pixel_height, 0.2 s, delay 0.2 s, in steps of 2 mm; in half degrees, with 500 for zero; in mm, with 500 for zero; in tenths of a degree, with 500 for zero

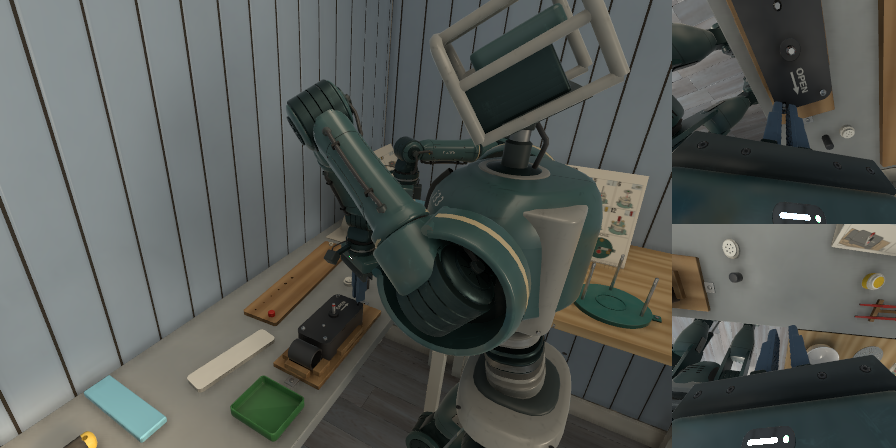R 192 466 1001, 0 100 0, 22 0 98, 15. L 59 549 766, -1 100 0, -43 0 90, 8. Base. Camera 1494, 0 43 90, 100 -1 0

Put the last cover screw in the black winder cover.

L357296468500500500492
